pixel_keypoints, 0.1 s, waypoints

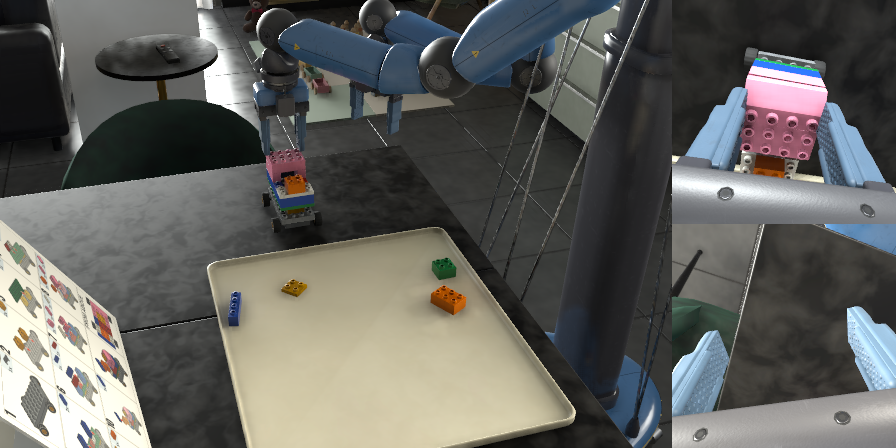R 83 -224 1668, 0 84 54, 70 38 -60, 94. L -101 -151 1481, 0 84 54, 96 -15 23, 56. Base. Camera 1542, -1 -85 -53

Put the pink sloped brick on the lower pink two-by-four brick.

R539265500518333500557356500 L446308505466391504432397506 B500500500
